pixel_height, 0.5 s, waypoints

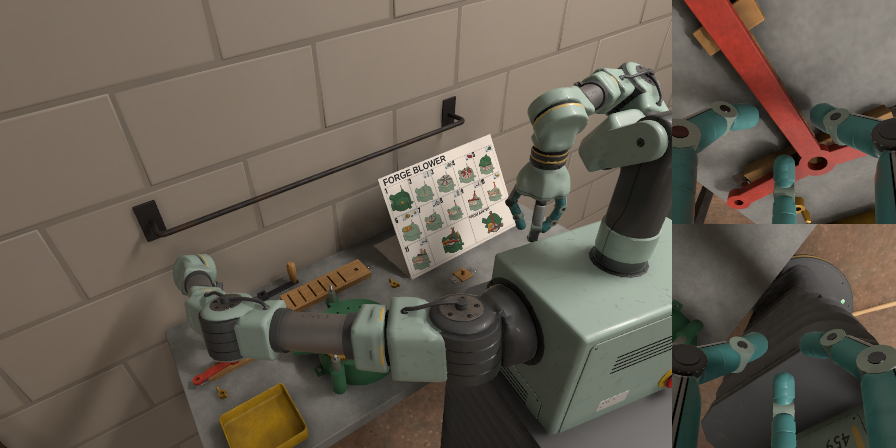R 340 557 693, 0 100 0, 65 0 -76, 29, tips 0 -23 146, 20 11 146, -20 11 146. L -364 853 688, 4 100 -6, 86 0 51, 45, tips 0 31 147, 26 -15 146, -27 -15 146. Base. Camera 876, -6 59 81, 100 10 0

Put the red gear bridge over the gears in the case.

R531227319500500500499t500500500i500500500m500500500 L223346020501500500477t500494500i488507500m512507501 B500500500
